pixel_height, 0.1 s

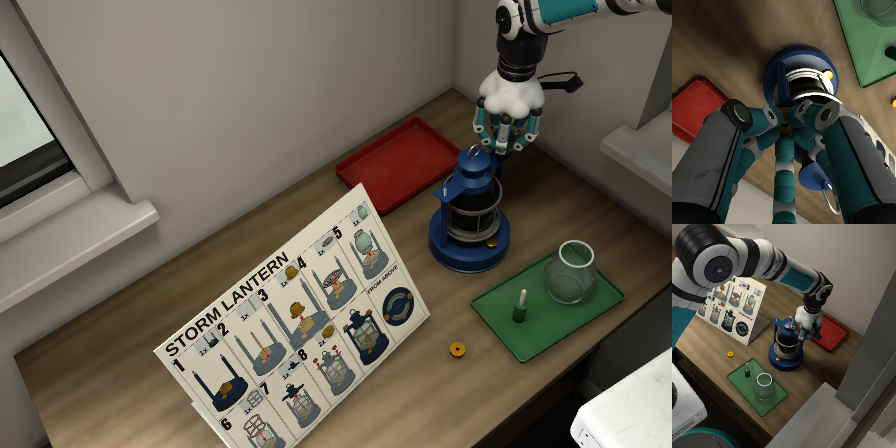R 197 833 811, -6 100 -4, -80 -7 -59, 14, tips 0 -15 147, 15 -4 146, 9 12 147, -9 13 147, -10 -4 145. Base. Camera 1065, -9 78 61, 99 12 0

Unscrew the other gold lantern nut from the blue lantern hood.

R502141232501500499507t500494500i505495500m503504500r497504499l481499506 B500500500
